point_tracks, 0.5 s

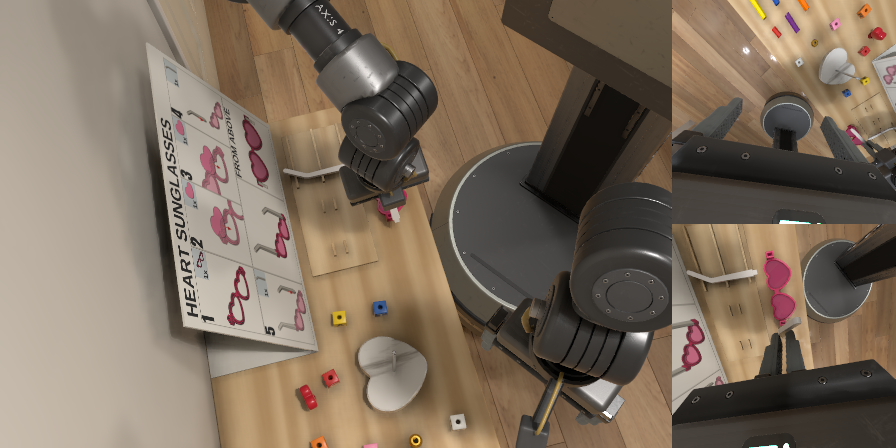R 77 -50 956, 13 17 98, 95 -31 -7, 7. L 216 163 690, 8 40 91, -75 -58 32, 110. Base. Camera 1762, -8 -40 -91
0: (382.3, 169.1, 0.839)
1: (378.2, 192.4, 0.957)
2: (395.7, 186.6, 0.955)
10: (563.5, 350.6, 0.581)
11: (486.5, 336.3, 0.711)
12: (589.6, 416.0, 0.669)
base: (0.000, 0.000, 0.000)

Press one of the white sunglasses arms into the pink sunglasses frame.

0: (408.6, 210.6, 0.854)
1: (387.9, 199.2, 0.971)
2: (400.8, 196.0, 0.972)
10: (563.6, 351.1, 0.580)
11: (486.5, 336.6, 0.711)
12: (589.6, 416.4, 0.669)
